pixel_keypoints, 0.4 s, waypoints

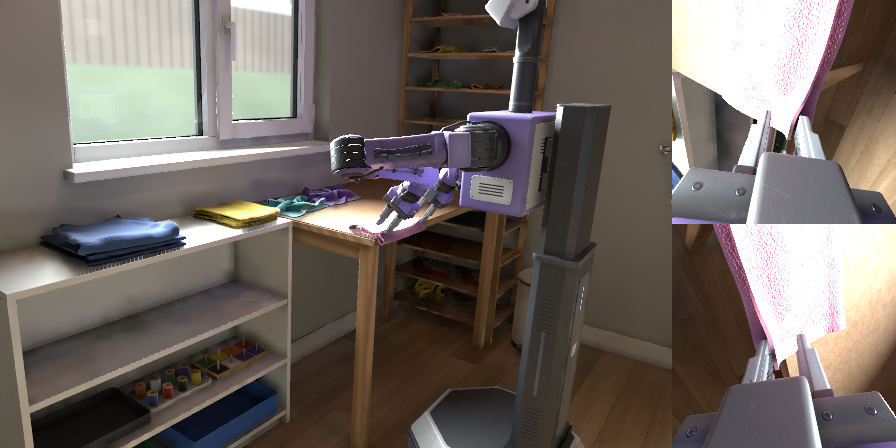R 285 -32 1829, -46 70 54, -63 -69 36, 28. L 150 5 1664, -46 70 55, 63 69 -35, 28. Base. Camera 1243, 3 -97 -25

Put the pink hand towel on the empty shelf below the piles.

R604446498589493499579477498 L575462493557510494547494494 B500500500
